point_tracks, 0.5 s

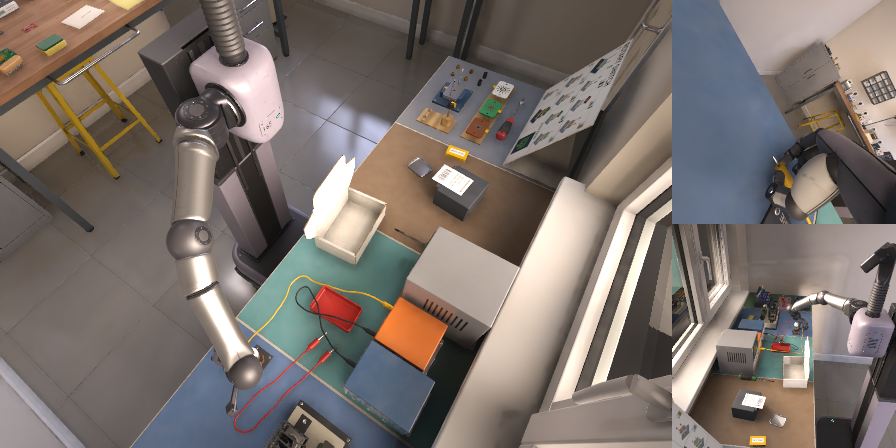R -263 352 972, 9 41 91, -88 -39 27, 1, tips 15 28 90, 15 48 91, 5 37 57, -8 34 51. Base. Camera 1003, -4 -51 -86
0: (214.2, 356.4, 0.863)
1: (235.5, 362.7, 0.969)
2: (228.7, 358.7, 0.975)
3: (0.015, 0.028, 0.090)
4: (0.015, 0.048, 0.091)
5: (0.005, 0.037, 0.057)
6: (-0.008, 0.034, 0.051)
base: (0.000, 0.000, 0.000)

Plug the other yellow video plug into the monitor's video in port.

0: (205.0, 348.1, 0.874)
1: (226.5, 354.2, 0.981)
2: (219.6, 351.6, 0.985)
3: (0.015, 0.033, 0.088)
4: (0.017, 0.043, 0.089)
5: (0.005, 0.037, 0.054)
6: (-0.008, 0.034, 0.049)
